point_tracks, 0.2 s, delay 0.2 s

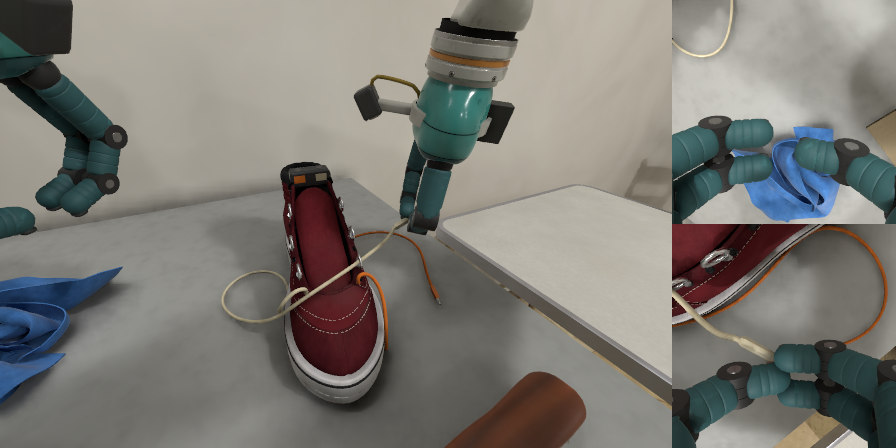R 87 -3 327, -8 77 63, 23 -60 77, 0, tips 0 -5 129, 12 3 130, -12 3 130. L -195 -2 201, -3 82 57, -30 54 -79, 12, tips 0 15 130, 12 -14 130, -12 -14 130. Base. Head -12 30. Camera 1062, 0 -86 -50
0: (449.5, 110.4, 0.251)
1: (413.6, 226.0, 0.319)
2: (414.0, 215.2, 0.335)
3: (0.000, -0.005, 0.129)
4: (0.012, 0.003, 0.130)
5: (-0.012, 0.003, 0.130)
10: (-93.6, -2.7, 0.132)
11: (20.8, 233.1, 0.188)
12: (71.0, 208.2, 0.213)
13: (0.000, 0.015, 0.130)
14: (0.012, -0.014, 0.130)
15: (-0.012, -0.014, 0.130)
base: (0.000, 0.000, 0.000)
head: (-0.209, 0.526)

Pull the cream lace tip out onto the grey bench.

0: (513.7, 29.2, 0.200)
1: (462.7, 174.2, 0.286)
2: (463.5, 161.3, 0.298)
3: (0.000, -0.003, 0.127)
4: (0.012, 0.002, 0.129)
5: (-0.012, 0.002, 0.129)
10: (-75.2, 0.3, 0.134)
11: (32.0, 233.3, 0.190)
12: (81.8, 208.8, 0.215)
13: (0.000, 0.016, 0.129)
